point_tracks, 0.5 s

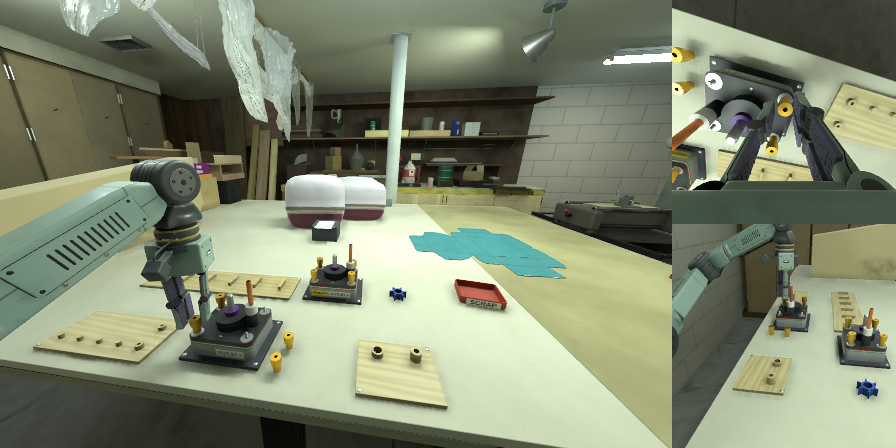R -268 168 425, 0 96 28, -99 4 -12, 24. Base. Camera 372, 0 -96 -28
0: (181.6, 253.4, 0.392)
1: (206.0, 310.7, 0.428)
2: (181.4, 312.7, 0.423)
base: (0.000, 0.000, 0.000)

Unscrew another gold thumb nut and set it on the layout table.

0: (181.8, 253.1, 0.392)
1: (204.1, 309.0, 0.432)
2: (183.5, 313.9, 0.418)
